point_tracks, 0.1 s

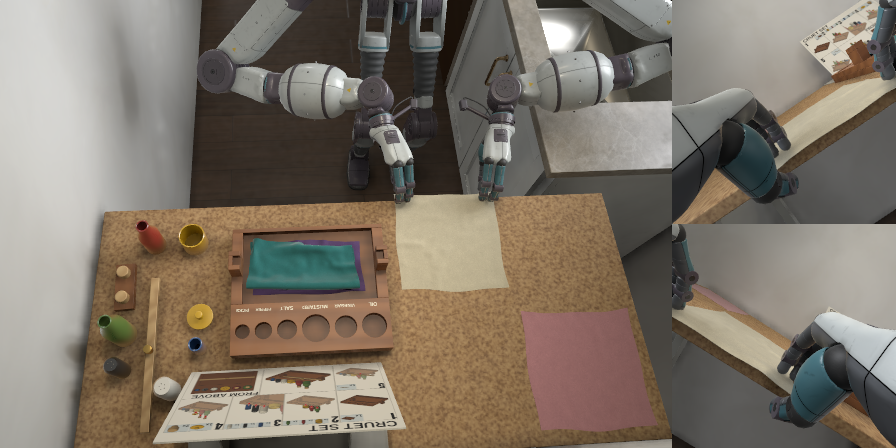R 167 -85 1365, 11 86 49, 17 47 -86, 36, tips 21 30 153, 30 86 154, 6 87 154. L 386 -89 1377, -9 87 48, 7 -48 88, 34, tips 22 -30 153, 30 -86 154, 6 -85 154. Base. Camera 1214, 3 -41 -91
0: (397.3, 146.6, 1.306)
1: (396.9, 185.6, 1.389)
2: (402.8, 194.7, 1.341)
3: (0.021, 0.030, 0.153)
4: (0.030, 0.086, 0.154)
5: (0.006, 0.087, 0.154)
10: (494.0, 145.4, 1.319)
11: (481.5, 184.5, 1.401)
12: (485.2, 193.3, 1.353)
13: (0.022, -0.030, 0.153)
14: (0.030, -0.086, 0.154)
15: (0.006, -0.085, 0.154)
base: (0.000, 0.000, 0.000)

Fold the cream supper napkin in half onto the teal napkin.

0: (397.6, 151.5, 1.303)
1: (397.0, 190.0, 1.388)
2: (403.2, 199.8, 1.337)
3: (0.021, 0.028, 0.153)
4: (0.030, 0.088, 0.154)
5: (0.006, 0.088, 0.154)
10: (494.8, 149.3, 1.315)
11: (482.2, 188.3, 1.397)
12: (485.9, 197.2, 1.350)
13: (0.021, -0.030, 0.153)
